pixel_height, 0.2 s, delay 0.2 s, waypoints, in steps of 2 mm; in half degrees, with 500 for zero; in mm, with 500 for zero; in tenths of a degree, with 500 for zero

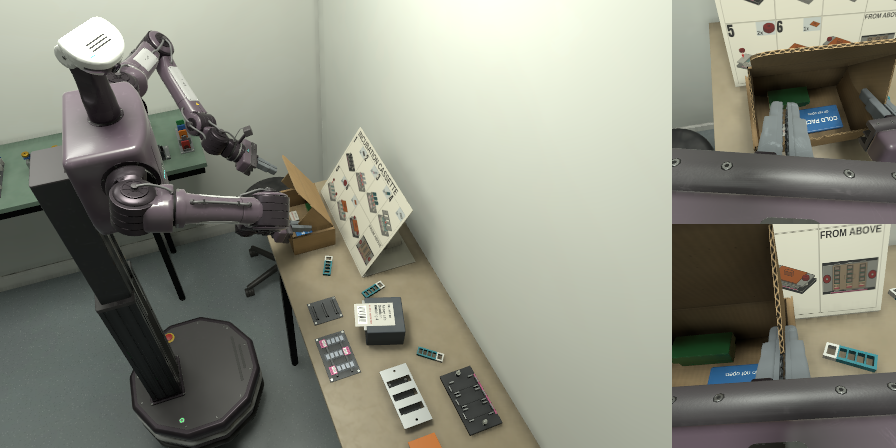R -98 1264 1116, 86 41 29, 32 0 -95, 2. L -211 1147 1264, 78 62 7, 9 0 -100, 3. Base. Camera 2236, 0 75 67, 100 0 0

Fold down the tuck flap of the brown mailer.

R306226486500500499499 L278163574500533503497 B500500500
